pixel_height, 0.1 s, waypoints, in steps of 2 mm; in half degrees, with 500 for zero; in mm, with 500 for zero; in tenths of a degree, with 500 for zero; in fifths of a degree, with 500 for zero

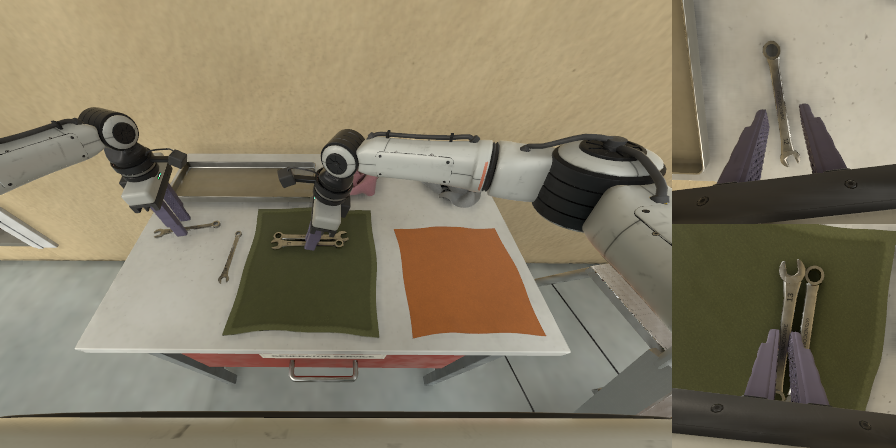R -59 502 341, -28 96 0, 1 0 100, 13. L -381 502 393, 0 100 0, 19 0 -98, 37. Base. Head 0 52. Camera 1329, 0 79 62, 100 0 0

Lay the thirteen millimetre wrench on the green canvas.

R310241412500500500495 L183225409500499500496 E500501
